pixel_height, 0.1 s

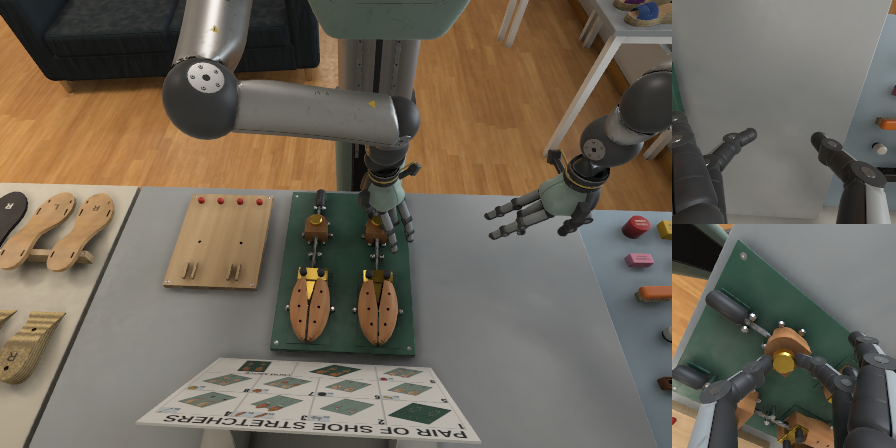R 78 713 501, 0 100 0, 62 0 -79, 22, tips 0 -21 144, 23 79 145, 0 19 146, -23 77 146. L 390 638 420, 0 100 0, 100 0 -3, 62, tips 0 41 145, 23 -102 129, 0 -39 146, -23 -102 129. Base. Camera 775, -2 82 57, 100 2 0

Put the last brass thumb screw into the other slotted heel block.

R377218064500500500486t500506498i500500500m500491497r500500500 L542228137500500500501t500500500i500500500m500500500r500500500 B500500500
